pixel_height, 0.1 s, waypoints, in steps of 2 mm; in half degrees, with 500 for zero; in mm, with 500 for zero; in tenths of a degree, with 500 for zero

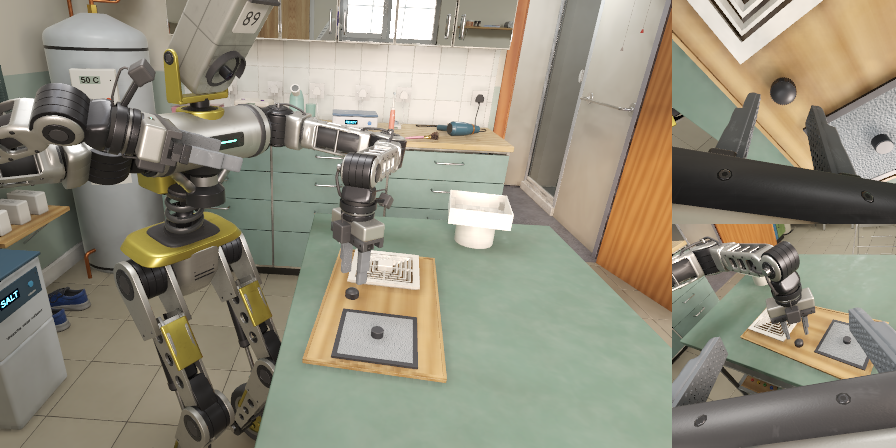R -166 171 665, 84 31 44, 47 0 -89, 110. L 52 431 782, 0 100 0, 54 0 -84, 43. Base. Camera 1334, 2 39 92, 100 -4 0

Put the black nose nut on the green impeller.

R220153581 L351285435 B500500500
